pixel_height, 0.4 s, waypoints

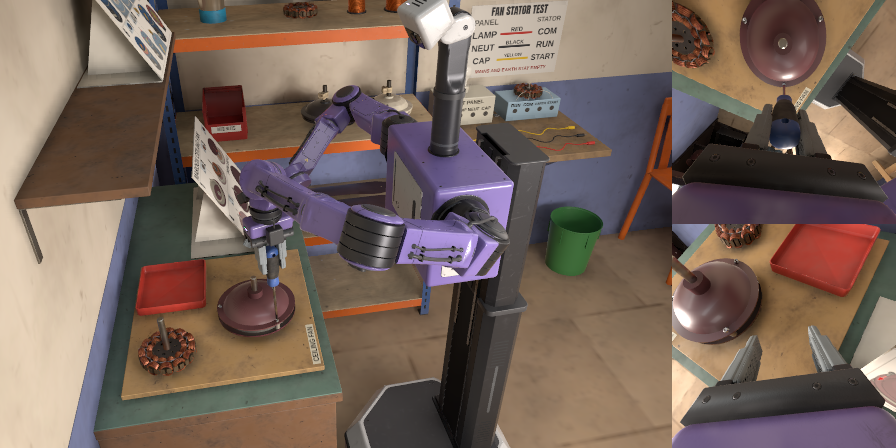R -219 900 1258, -47 71 -52, -75 0 67, 66. L -149 764 1008, 1 100 -1, 88 -1 48, 33. Base. Camera 988, -1 55 84, 100 1 0

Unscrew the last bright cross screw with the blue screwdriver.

R257247088 L271263225500624501467 B500500500
